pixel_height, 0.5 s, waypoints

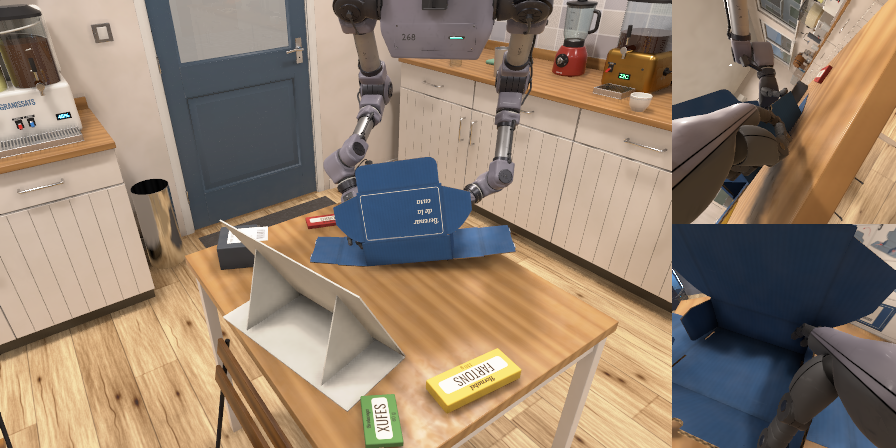R 94 746 1226, 57 82 -1, -14 8 -99, 96, tips 15 -37 107, 29 132 104, 5 134 105, -19 132 103, -45 125 81. L 288 792 1300, -43 77 -47, 84 54 12, 0, tips 33 -78 94, 26 -110 121, 5 -41 64, -11 -38 59, -27 -36 55. Base. Camera 810, -2 51 86, 100 4 0

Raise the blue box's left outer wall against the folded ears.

R379226067502497498500t500500500i500500500m500502499r501492505l500500500 L437225018t500500501i500500500m500500500r500499500l500500500 B500500500
